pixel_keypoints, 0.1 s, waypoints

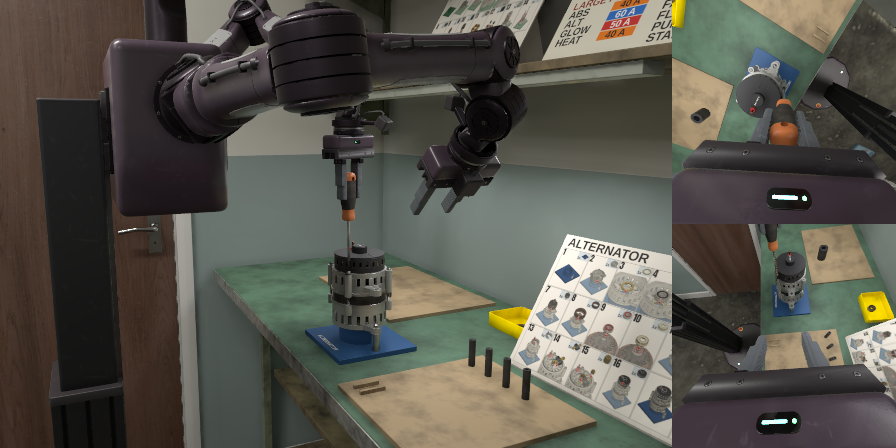R 158 -31 928, -28 59 76, 92 -7 39, 50. L 27 -65 1188, 1 99 17, -69 13 -71, 32. Base. Camera 494, 0 -99 -17

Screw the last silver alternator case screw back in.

R628396501577472501613469501 L512366500513454498510451502 B500501500
